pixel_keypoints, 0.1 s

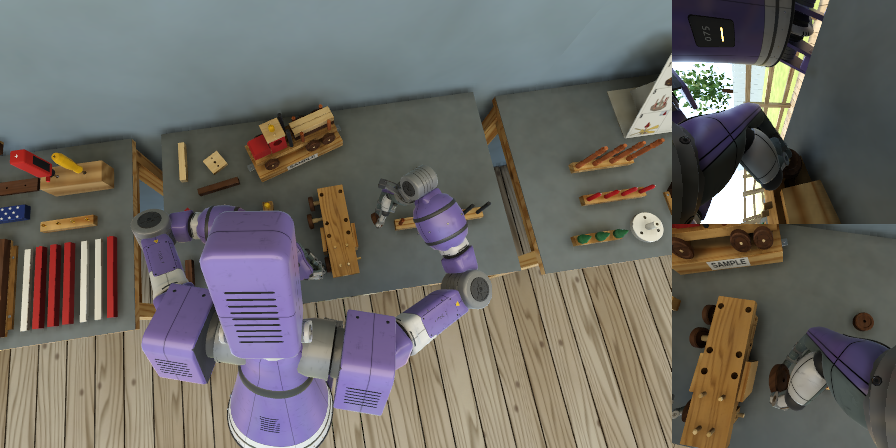R 124 -17 1112, -35 76 55, 3 -57 82, 26, tips 15 19 124, 15 75 125, 6 45 63, -10 43 56. L -43 127 1138, 70 5 71, -18 -95 25, 0, tips 21 -44 80, 17 -48 125, 6 -44 75, -10 -40 66. Base. Camera 1181, 0 -25 -97

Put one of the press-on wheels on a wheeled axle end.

R561463523539515509538507500t501515497i502485497m500500500r500500500 L454563500t500500500i500500500m500500500r500500500 B500500500
